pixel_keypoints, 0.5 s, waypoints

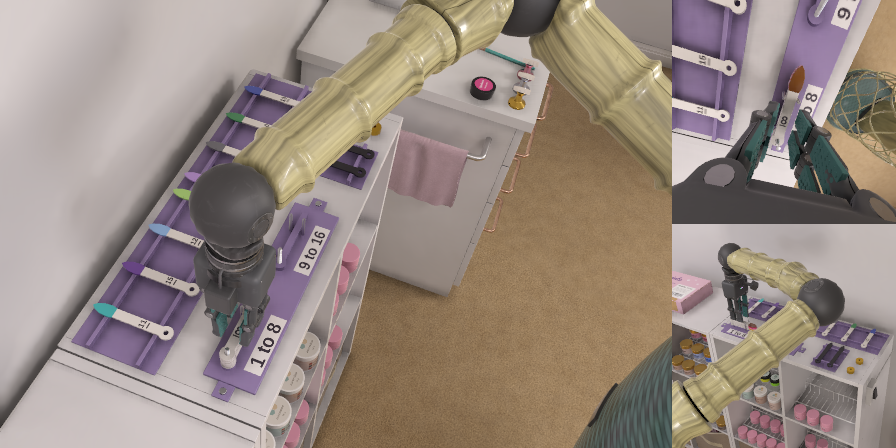R -125 120 897, -8 60 79, 93 32 -15, 24. Camera 862, 9 -60 -79

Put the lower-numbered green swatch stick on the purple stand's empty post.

R390475533376561522411558537
